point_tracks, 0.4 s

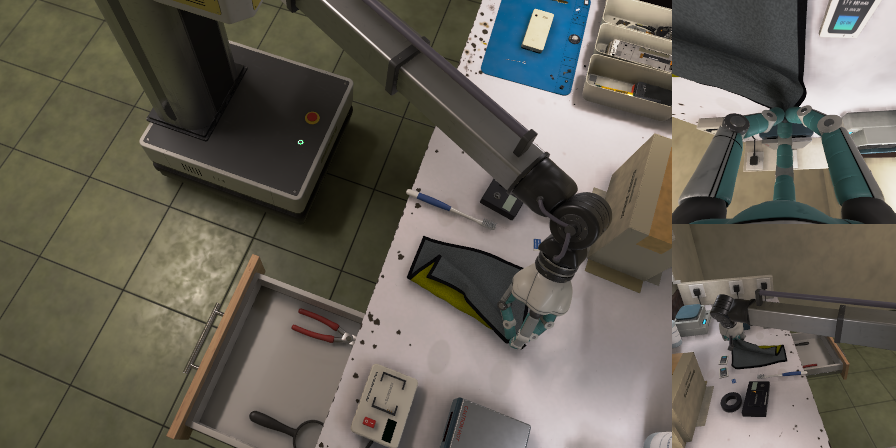R 309 193 917, -20 81 56, 61 55 -57, 2, tips 0 -8 145, 8 6 146, -7 5 147. Camera 1242, 0 -38 -93
0: (544.0, 283.7, 0.850)
1: (509.8, 331.4, 0.923)
2: (520.1, 339.9, 0.911)
3: (0.000, -0.008, 0.145)
4: (0.008, 0.006, 0.146)
5: (-0.007, 0.005, 0.147)

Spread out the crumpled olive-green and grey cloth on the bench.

0: (543.3, 287.4, 0.848)
1: (502.0, 328.1, 0.932)
2: (526.9, 348.9, 0.902)
3: (0.000, 0.017, 0.129)
4: (-0.023, -0.013, 0.119)
5: (0.026, -0.015, 0.117)
